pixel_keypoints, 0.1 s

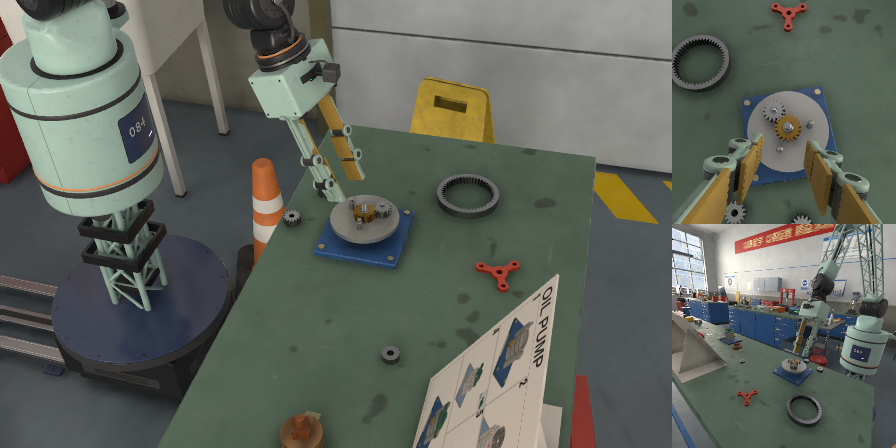R 11 -80 1355, 38 77 50, -55 63 -55, 51. Camera 952, -5 -75 -66

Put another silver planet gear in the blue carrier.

R476340510511417505483446508
